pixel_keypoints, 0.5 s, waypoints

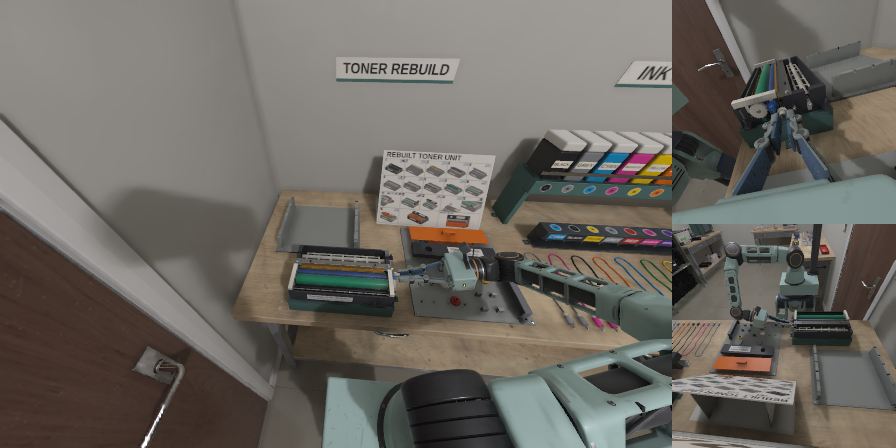R 211 158 688, -96 15 25, 7 -70 71, 10. Base. Camera 1559, 0 -71 -70

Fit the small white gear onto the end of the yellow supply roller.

R607570501565580506564571496 B500500500
